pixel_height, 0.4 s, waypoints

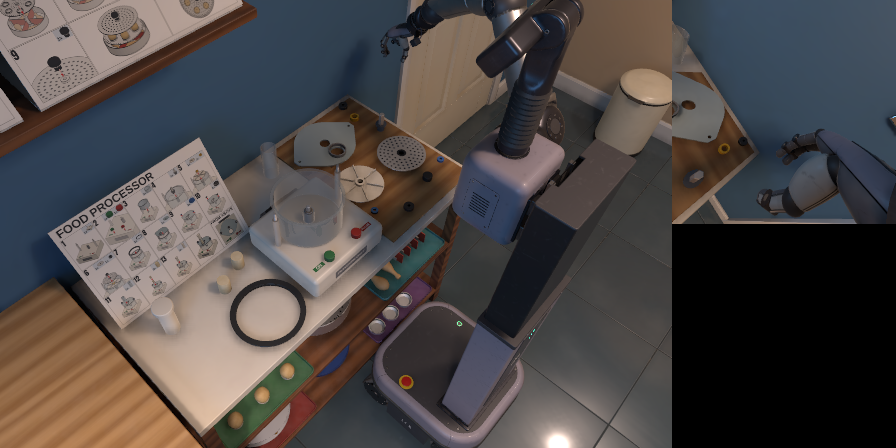R 175 1000 1383, -1 100 0, -82 0 58, 42, tips 12 12 104, 20 67 106, 5 67 105, -8 34 55. Base. Camera 1257, 0 80 61, 100 0 0

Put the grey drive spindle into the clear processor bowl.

R390085148500500500501t499499500i500500500m500500500r500500500 B500500500
